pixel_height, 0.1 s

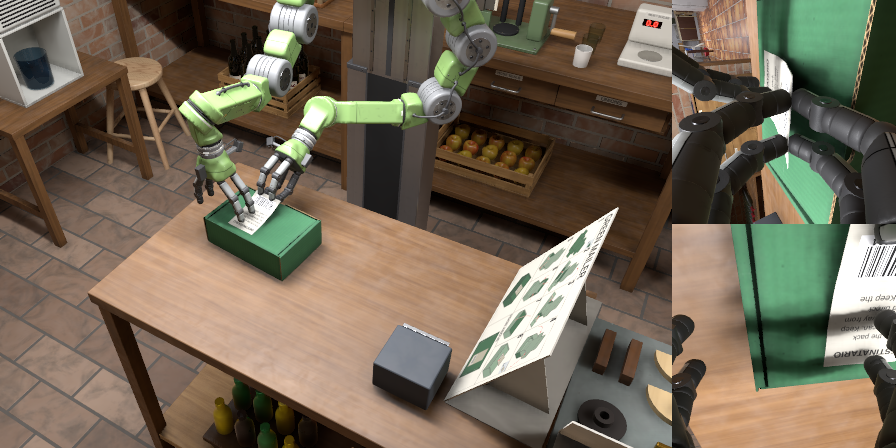R -275 971 1147, 9 99 -5, 80 -10 -59, 124, tips 18 -70 147, 18 70 146, -18 70 147, -18 -70 146. L -172 958 1167, -53 48 -70, 29 88 39, 0, tips 19 11 145, 18 -3 144, -18 -3 144, -18 10 145. Base. Camera 1071, 0 67 74, 100 1 0

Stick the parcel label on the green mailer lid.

R225208081499500500501t500500500i500500500m500501500r500500500 L267194108506500495500t500498499i500504498m500505498r499496499 B500500500
